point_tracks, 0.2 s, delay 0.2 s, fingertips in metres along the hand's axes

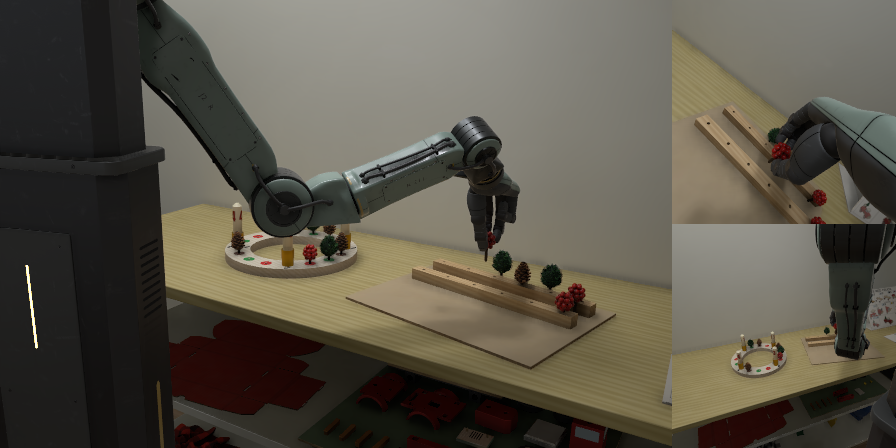R 298 26 1315, 8 92 39, 52 -37 77, 26, tips 19 34 149, 31 79 150, 8 79 150, -14 51 67. Base. Camera 506, 1 -96 -26
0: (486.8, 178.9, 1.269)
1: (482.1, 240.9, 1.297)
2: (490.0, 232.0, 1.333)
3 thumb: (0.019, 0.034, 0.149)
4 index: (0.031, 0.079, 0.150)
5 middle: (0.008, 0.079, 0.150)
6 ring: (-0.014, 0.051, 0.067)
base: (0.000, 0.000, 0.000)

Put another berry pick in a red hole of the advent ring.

0: (438.9, 171.2, 1.329)
1: (436.4, 229.2, 1.363)
2: (442.6, 223.6, 1.387)
3 thumb: (0.020, 0.043, 0.146)
4 index: (0.030, 0.075, 0.149)
5 middle: (0.008, 0.075, 0.148)
6 ring: (-0.013, 0.051, 0.067)
